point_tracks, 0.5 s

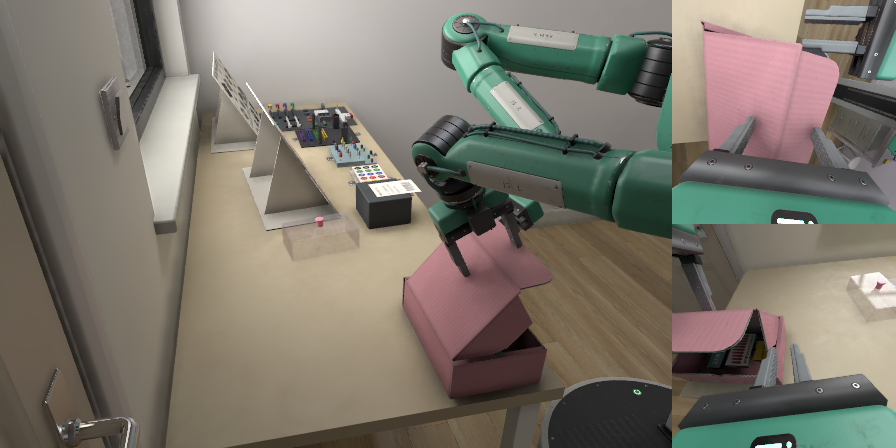R 255 21 974, -77 64 2, -36 -46 81, 21. L 245 48 830, 45 74 51, 87 -50 -5, 83. Base. Camera 625, -3 -88 -48
0: (520.7, 193.1, 0.971)
1: (477.2, 239.4, 0.958)
2: (464.9, 229.0, 0.991)
10: (463.9, 195.5, 0.769)
11: (516.5, 236.8, 0.827)
12: (459.8, 268.6, 0.832)
base: (0.000, 0.000, 0.000)

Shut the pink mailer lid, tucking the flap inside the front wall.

0: (469.0, 183.2, 1.023)
1: (444.3, 237.8, 0.997)
2: (424.3, 226.7, 1.027)
10: (463.5, 195.2, 0.770)
11: (516.0, 236.5, 0.829)
12: (459.4, 268.2, 0.834)
